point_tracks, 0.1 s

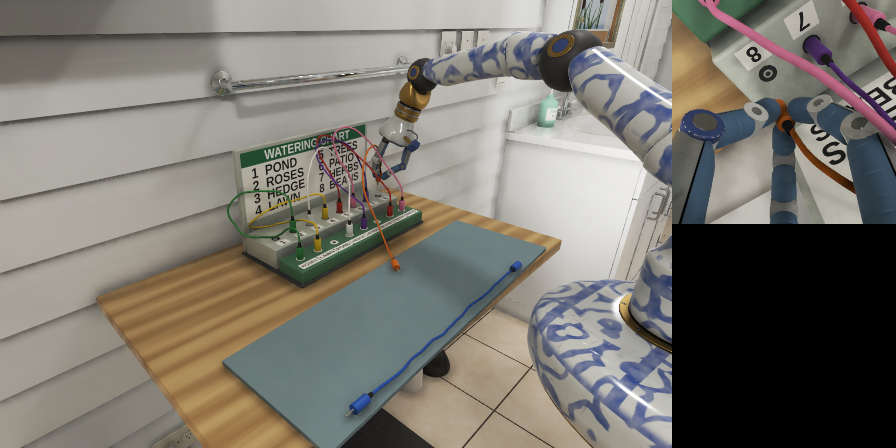R 112 -131 1070, -34 82 46, -91 -41 5, 9, tips 0 -12 147, 11 6 147, -11 7 147. Base. Camera 446, -1 -91 -42
0: (398.8, 127.9, 1.015)
1: (384.4, 173.8, 1.070)
2: (374.0, 169.2, 1.071)
3: (0.000, -0.012, 0.147)
4: (0.011, 0.006, 0.147)
5: (-0.011, 0.007, 0.147)
base: (0.000, 0.000, 0.000)

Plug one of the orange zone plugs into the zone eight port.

0: (397.2, 128.3, 1.010)
1: (381.2, 173.6, 1.065)
2: (374.0, 170.4, 1.066)
3: (0.000, -0.001, 0.141)
4: (-0.004, -0.002, 0.138)
5: (0.004, -0.002, 0.138)
